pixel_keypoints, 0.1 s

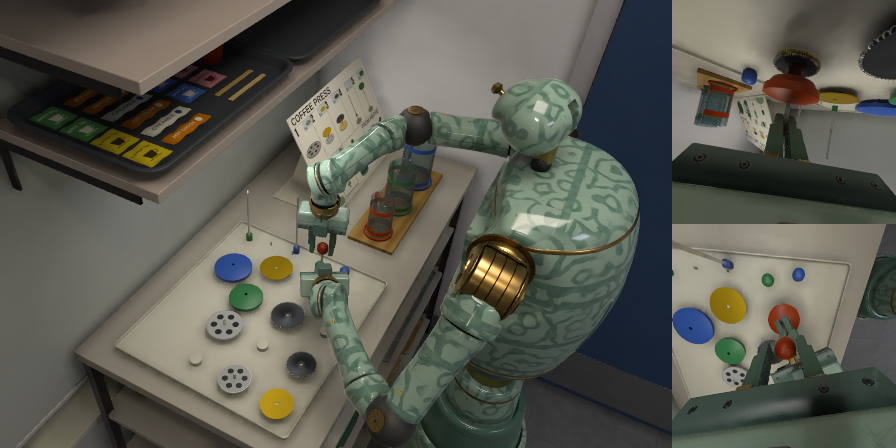R -34 57 1429, -6 74 67, 98 17 -9, 34. L -38 116 1487, -11 -24 96, -99 0 -11, 5. Base. Camera 1165, 6 -75 -66

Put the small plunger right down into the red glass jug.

R487477499474538493496532506 L488593500481569500488568500 B500500500
